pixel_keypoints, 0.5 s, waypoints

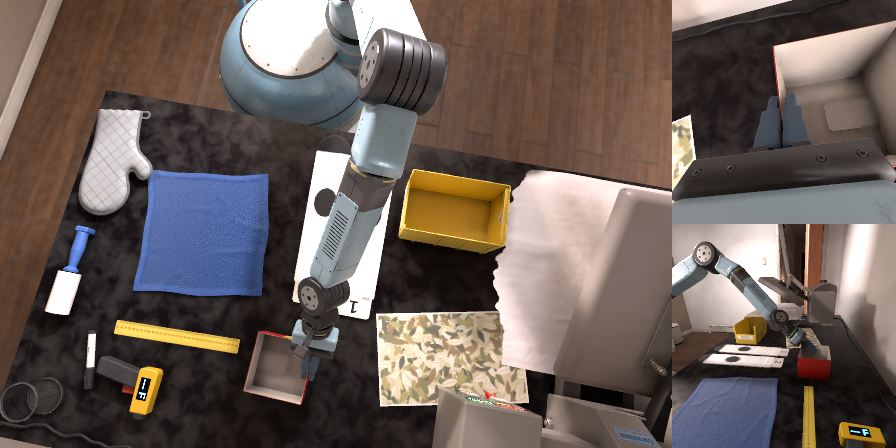R -63 335 982, -17 88 43, -98 -21 5, 7. Camera 1106, 0 -23 -97

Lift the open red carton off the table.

R479656475475722476467719476
